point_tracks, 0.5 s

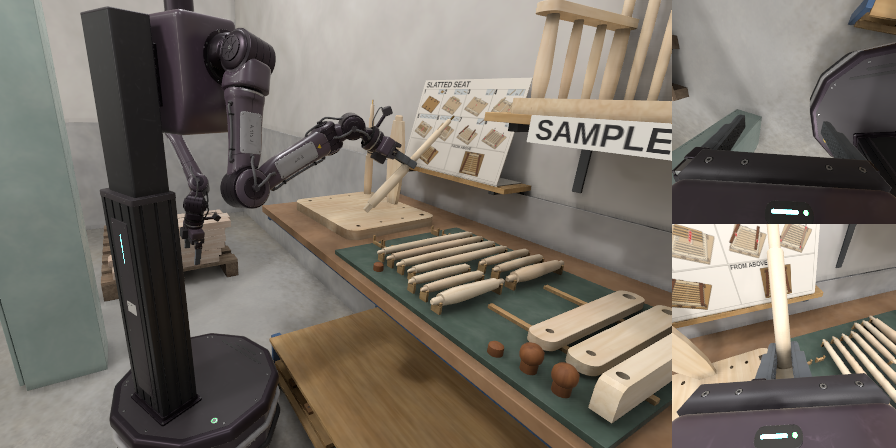R 217 -177 1100, 84 44 33, 23 26 -94, 19. L -552 112 1444, -22 87 43, 57 47 -67, 110. Base. Camera 1162, 3 -95 -32
0: (376.3, 141.7, 1.060)
1: (406.4, 161.8, 1.118)
2: (412.0, 163.3, 1.082)
10: (192.9, 225.0, 1.392)
11: (196.7, 261.4, 1.401)
12: (186.1, 243.6, 1.488)
base: (0.000, 0.000, 0.000)

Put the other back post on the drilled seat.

0: (377.7, 148.0, 1.084)
1: (411.0, 153.9, 1.139)
2: (414.5, 154.6, 1.121)
10: (192.8, 225.0, 1.392)
11: (196.6, 261.4, 1.401)
12: (186.0, 243.6, 1.488)
